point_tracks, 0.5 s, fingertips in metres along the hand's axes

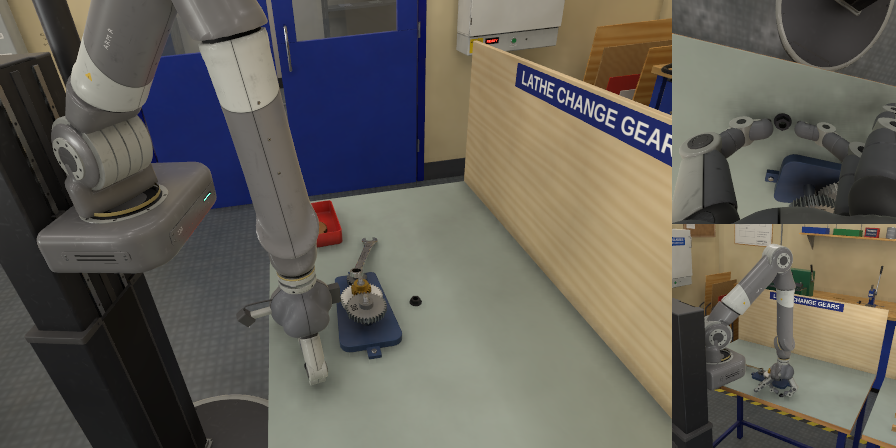R -45 241 794, 8 85 51, -28 -47 84, 26, tips 0 -26 158, 30 123 158, 0 23 160, -30 122 159. Base. Camera 619, -9 -86 -51
0: (301.2, 308.2, 0.733)
1: (312.6, 369.4, 0.775)
2: (306.6, 350.6, 0.813)
3 thumb: (0.000, -0.026, 0.158)
4 index: (0.030, 0.123, 0.158)
5 middle: (0.000, 0.023, 0.160)
6 ring: (-0.030, 0.122, 0.159)
base: (0.000, 0.000, 0.000)

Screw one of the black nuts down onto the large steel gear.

0: (301.4, 308.3, 0.733)
1: (312.1, 367.2, 0.780)
2: (307.5, 352.8, 0.809)
3 thumb: (0.000, -0.020, 0.158)
4 index: (0.030, 0.125, 0.157)
5 middle: (0.000, 0.017, 0.160)
6 ring: (-0.030, 0.124, 0.157)
